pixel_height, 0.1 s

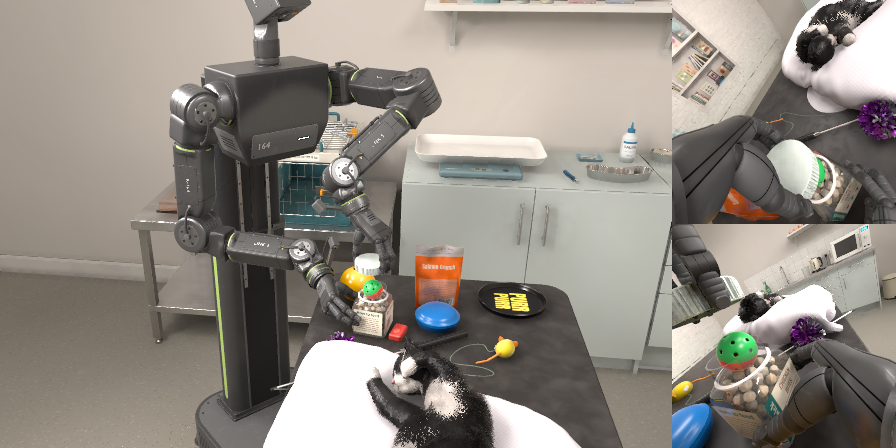R 51 742 1239, 86 42 -28, -31 0 -95, 73, tips 12 -3 105, 20 84 105, 6 81 105, -9 35 47, -18 35 43. L 72 627 1235, 0 100 0, -76 0 65, 60, tips 13 -1 105, 20 -73 105, 5 -73 105, -8 -36 47, -18 -35 43. Camera 783, 0 40 92, 100 1 0

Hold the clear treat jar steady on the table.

R360309042500500500485t499507501i500496501m500495500r500500500l500500500 L370263156500500500485t500482500i499508500m500510499r500500500l500500501
